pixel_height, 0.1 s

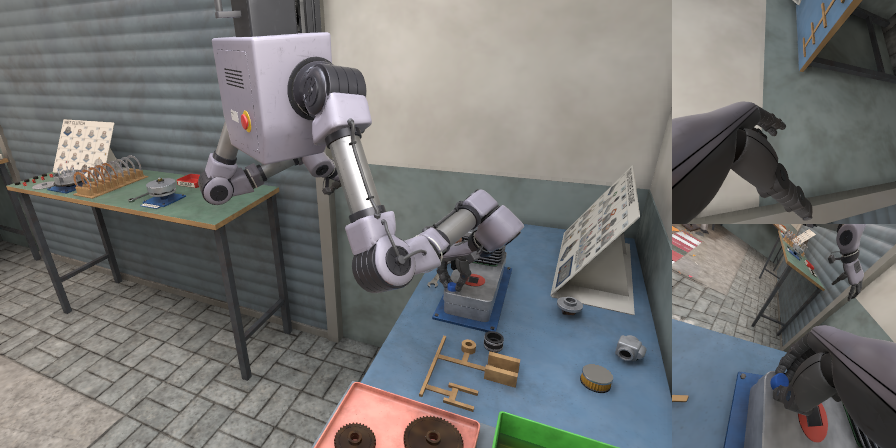R 262 617 940, 0 100 2, -62 -2 78, 14, tips 12 31 123, 22 61 125, 5 59 126, -12 43 56, -28 40 51. L 2 537 1465, -11 74 67, -96 8 -25, 96, tips 15 12 123, 26 -105 124, 5 -106 125, -16 -106 122, -40 -102 103. Base. Camera 707, -2 42 91, 100 6 0

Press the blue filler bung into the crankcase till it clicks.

R451283090500500500486t510549469i498474488m500473483r500499501l500500500 L344188170 B500500500
